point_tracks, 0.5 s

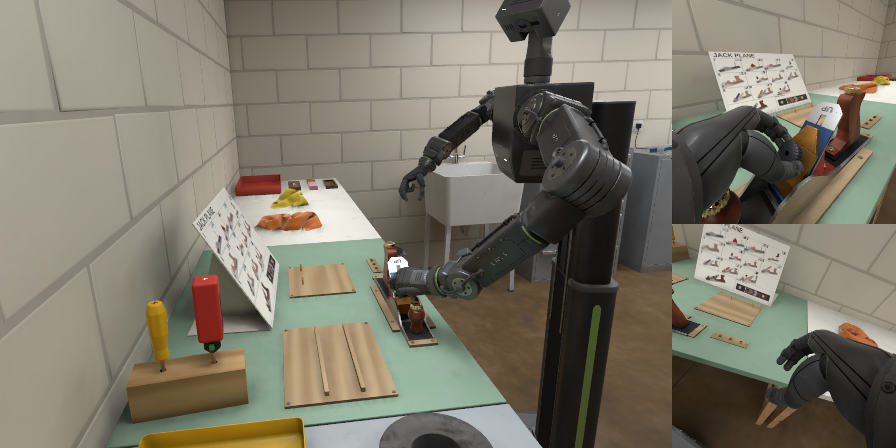R 264 -91 1525, 1 99 -12, -100 2 7, 32, tips 12 17 104, 20 62 105, 5 62 106, -8 34 56, -18 34 49. L 166 152 1054, -7 50 87, 94 32 -10, 27, tips 16 -18 105, 19 -57 105, 5 -58 105, -8 -34 52, -17 -33 47. Base. Camera 1357, -3 -96 -27
0: (411.0, 162.4, 1.539)
1: (419.8, 196.4, 1.523)
2: (404.4, 196.7, 1.527)
3: (0.012, 0.017, 0.104)
4: (0.020, 0.062, 0.105)
5: (0.005, 0.062, 0.106)
6: (-0.008, 0.034, 0.056)
7: (-0.018, 0.034, 0.049)
10: (416.4, 266.4, 0.951)
11: (414.3, 290.5, 1.052)
12: (395.3, 284.0, 1.057)
13: (0.016, -0.018, 0.105)
14: (0.019, -0.057, 0.105)
15: (0.005, -0.058, 0.105)
16: (-0.008, -0.034, 0.052)
17: (-0.017, -0.033, 0.047)
base: (0.000, 0.000, 0.000)

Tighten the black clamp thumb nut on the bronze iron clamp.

0: (410.9, 162.4, 1.538)
1: (419.7, 196.4, 1.523)
2: (404.2, 196.8, 1.526)
3: (0.012, 0.016, 0.104)
4: (0.020, 0.061, 0.105)
7: (-0.018, 0.033, 0.048)
10: (416.5, 267.7, 0.950)
11: (407.2, 294.3, 1.047)
12: (403.4, 281.8, 1.062)
13: (0.012, -0.033, 0.101)
14: (0.019, -0.053, 0.104)
15: (0.005, -0.053, 0.104)
16: (-0.008, -0.034, 0.050)
17: (-0.017, -0.033, 0.045)
